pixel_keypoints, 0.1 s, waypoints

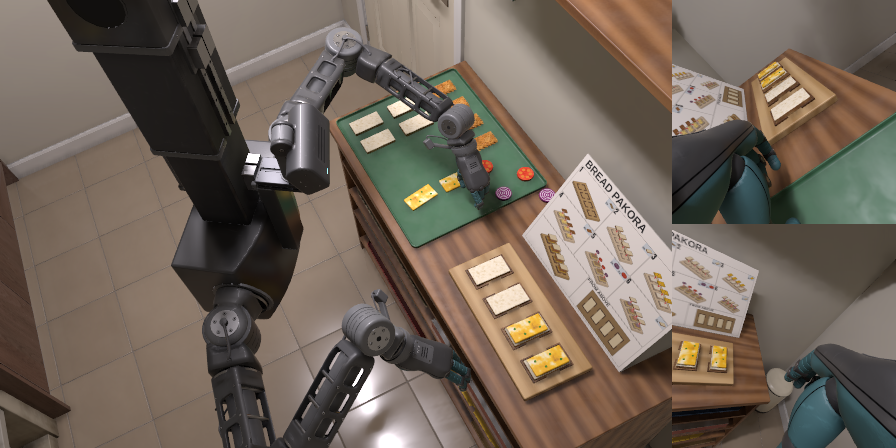R 188 280 1304, 15 52 84, 97 10 -23, 96, tips 15 -12 123, 21 106 124, 4 106 125, -13 107 122. L 359 -74 1810, 14 52 84, -40 -75 53, 37, tips 15 -11 113, 15 -82 114, 6 -44 74, -10 -40 66. Base. Camera 2404, -14 -52 -84

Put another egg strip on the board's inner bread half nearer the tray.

R594680500 L630404515625433513633453515t500500500i500500500m499500499r500500500 B500500500
